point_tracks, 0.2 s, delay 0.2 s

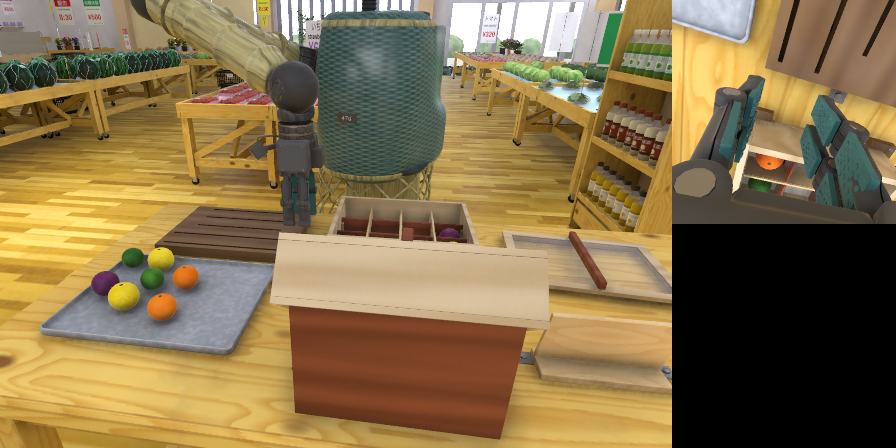R -70 -25 809, 1 91 42, 15 -42 90, 46. Base. Camera 423, 0 -91 -42
0: (296.1, 150.0, 0.759)
1: (295.1, 217.2, 0.780)
2: (302.9, 204.1, 0.839)
base: (0.000, 0.000, 0.000)

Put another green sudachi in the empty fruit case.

0: (232.2, 152.6, 0.748)
1: (232.7, 220.6, 0.769)
2: (244.9, 207.0, 0.828)
